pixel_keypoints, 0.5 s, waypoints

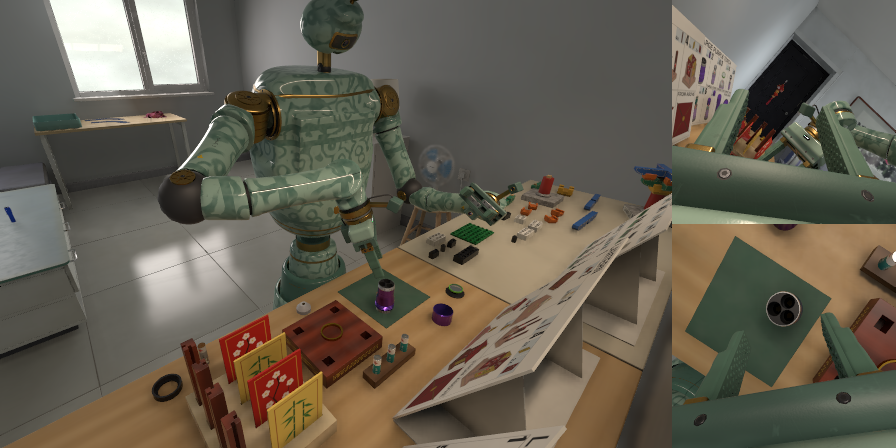R 94 88 722, 37 84 39, -8 45 -89, 64. L 325 -51 738, -54 0 -84, -57 -73 37, 62. Base. Camera 533, 1 -89 -45

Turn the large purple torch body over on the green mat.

R531531540548577535550610539 L646470500
